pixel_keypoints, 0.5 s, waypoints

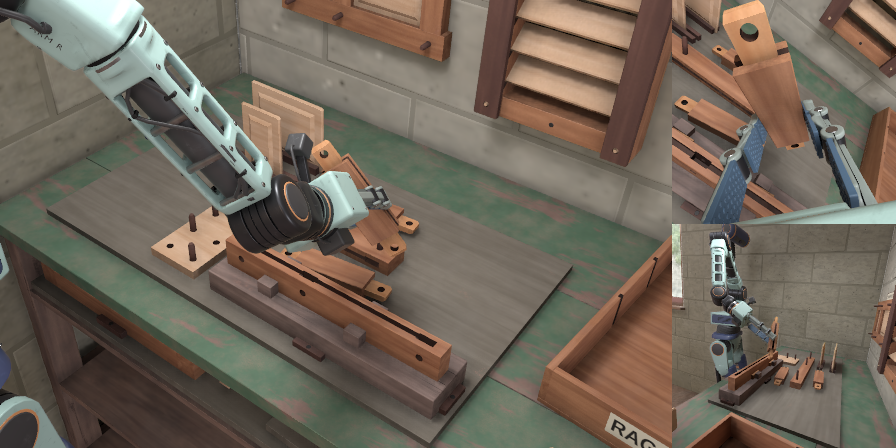R 37 -19 1074, 38 -3 93, 81 -47 -35, 44. Base. Camera 878, 2 -78 -62

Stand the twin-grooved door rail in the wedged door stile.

R441495500471488497506493493 B500500500
